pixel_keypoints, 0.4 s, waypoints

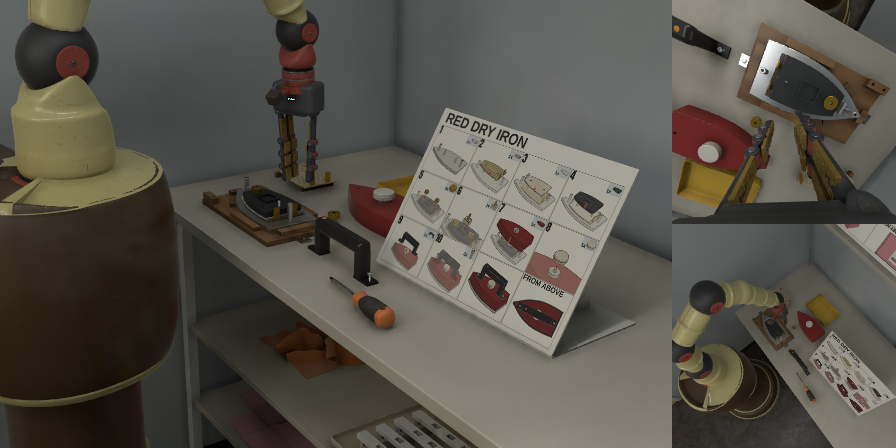R -71 -107 1905, 0 93 37, -87 -18 46, 32. Base. Camera 701, 1 -93 -37

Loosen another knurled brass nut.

R449326501452419494449407507 B501500500
